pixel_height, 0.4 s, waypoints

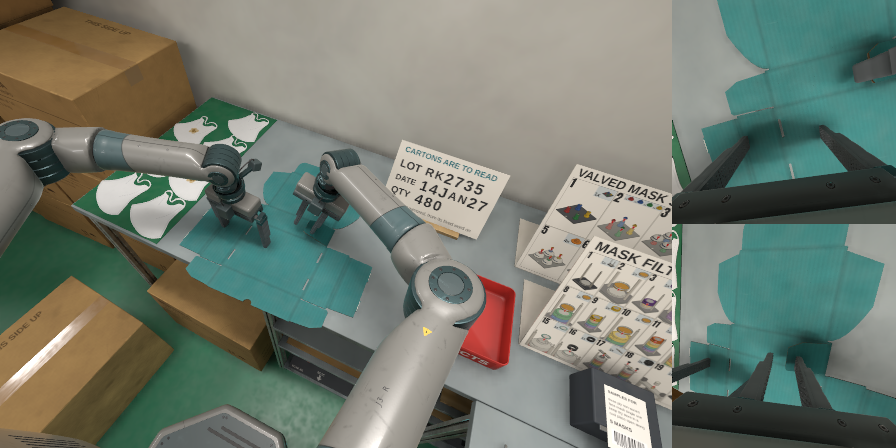R -34 707 524, -29 95 12, 88 31 -36, 40. L -201 735 509, 2 100 5, 89 0 -46, 128. Base. Camera 750, 6 80 60, 100 -7 0

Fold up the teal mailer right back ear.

R306224096501471484503 L244233007500501500500 B500500500
